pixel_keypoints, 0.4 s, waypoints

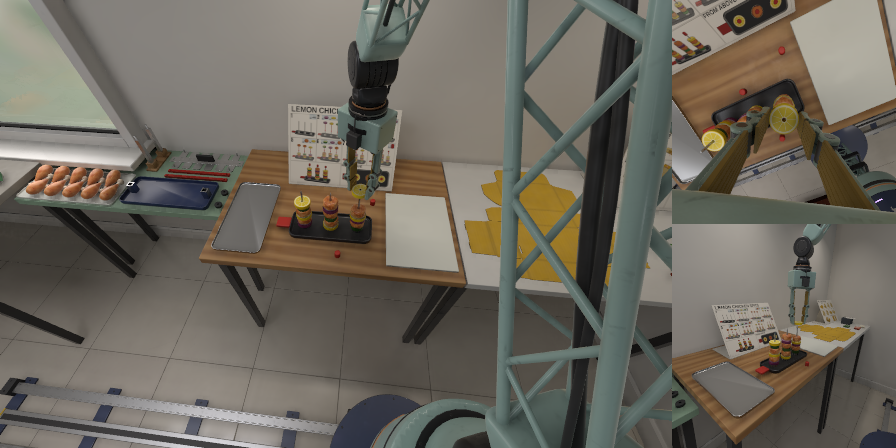R 74 -112 823, 0 63 78, 79 48 -39, 50. Camera 786, 0 -63 -78

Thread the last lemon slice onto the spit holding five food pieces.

R526401518515443514531456518
